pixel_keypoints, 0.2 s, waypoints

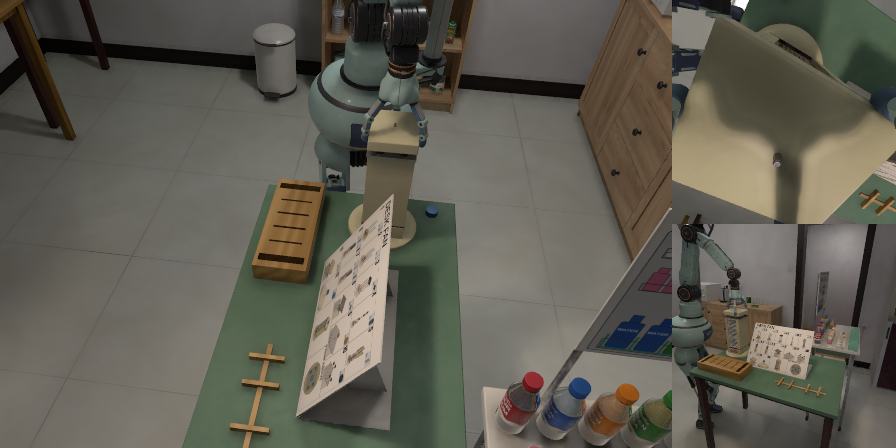R 137 -221 1209, -1 69 72, -14 71 -69, 133, tips 0 -78 147, 64 37 147, -63 37 146. Base. Camera 1041, 3 -70 -72

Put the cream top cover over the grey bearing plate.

R563292502559334498555387507t500505501i484495502m517494503 B500500500
